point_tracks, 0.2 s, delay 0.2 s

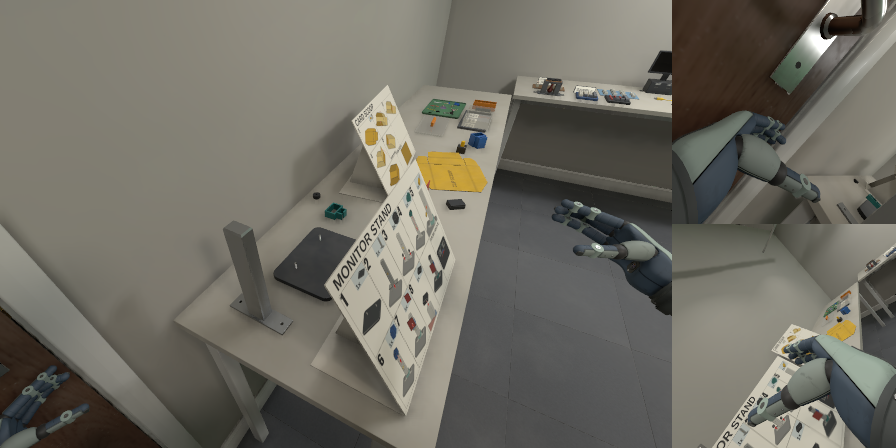R 329 4 419, -93 -31 20, 35 -60 72, 81, tips 13 -10 103, 18 89 104, 3 90 105, -11 90 102. L -421 259 471, 54 -56 62, 84 38 -39, 76, tips 13 10 103, 18 -87 105, 5 -69 109, -10 -81 105. Base. Head -3 39. Camera 588, -1 -78 -63
0: (672.7, 254.6, 0.395)
1: (581.4, 250.0, 0.383)
2: (565.8, 205.5, 0.455)
3: (0.013, -0.010, 0.103)
4: (0.018, 0.089, 0.104)
5: (0.003, 0.090, 0.105)
6: (-0.011, 0.090, 0.102)
10: (-37.0, 472.9, 0.397)
11: (79.4, 408.9, 0.452)
12: (49.5, 372.3, 0.490)
13: (0.013, 0.010, 0.103)
14: (0.018, -0.087, 0.105)
15: (0.005, -0.069, 0.109)
16: (-0.010, -0.081, 0.105)
base: (0.000, 0.000, 0.000)
head: (-0.046, 0.681)

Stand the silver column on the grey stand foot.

0: (665.4, 252.3, 0.396)
1: (573.8, 248.0, 0.384)
2: (559.4, 204.0, 0.456)
10: (-37.7, 471.5, 0.401)
11: (77.1, 408.0, 0.456)
12: (48.3, 372.2, 0.494)
13: (0.013, 0.002, 0.104)
14: (0.018, -0.083, 0.105)
15: (0.002, -0.088, 0.103)
16: (-0.011, -0.083, 0.101)
base: (0.000, -0.001, 0.000)
